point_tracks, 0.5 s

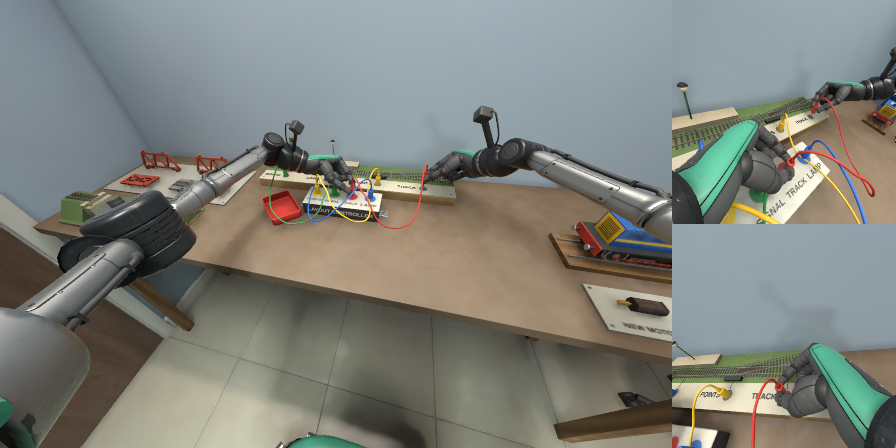R 252 -133 624, -68 34 65, 42 -56 72, 2, tips 11 35 124, 16 58 126, 7 44 65, -10 42 58, -21 41 52. L 38 -99 616, 66 75 4, -60 56 -57, 1, tips 14 -35 124, 17 -56 126, 7 -45 64, -10 -43 57, -22 -41 52. Base. Head 15 31. Camera 417, -6 -73 -68
0: (474.2, 150.6, 0.546)
1: (426.4, 176.0, 0.616)
2: (427.4, 172.8, 0.632)
3: (0.011, 0.035, 0.124)
4: (0.016, 0.058, 0.126)
5: (0.007, 0.044, 0.065)
6: (-0.010, 0.042, 0.058)
7: (-0.021, 0.041, 0.052)
10: (319.9, 152.5, 0.610)
11: (347.0, 188.3, 0.610)
12: (351.3, 184.8, 0.621)
13: (0.014, -0.035, 0.124)
14: (0.017, -0.056, 0.126)
15: (0.007, -0.045, 0.064)
16: (-0.010, -0.043, 0.057)
17: (-0.022, -0.041, 0.052)
base: (0.000, 0.000, 0.000)
head: (0.257, 0.538)

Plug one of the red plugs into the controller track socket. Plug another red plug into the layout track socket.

0: (473.8, 150.8, 0.548)
1: (426.3, 176.0, 0.619)
2: (427.2, 173.1, 0.633)
3: (0.013, 0.043, 0.122)
4: (0.017, 0.050, 0.124)
5: (0.007, 0.045, 0.064)
6: (-0.010, 0.042, 0.057)
10: (320.4, 157.7, 0.621)
11: (347.0, 193.0, 0.620)
12: (351.1, 189.5, 0.632)
13: (0.022, -0.081, 0.097)
14: (0.027, -0.011, 0.094)
15: (0.007, -0.045, 0.063)
16: (-0.011, -0.043, 0.057)
17: (-0.022, -0.042, 0.051)
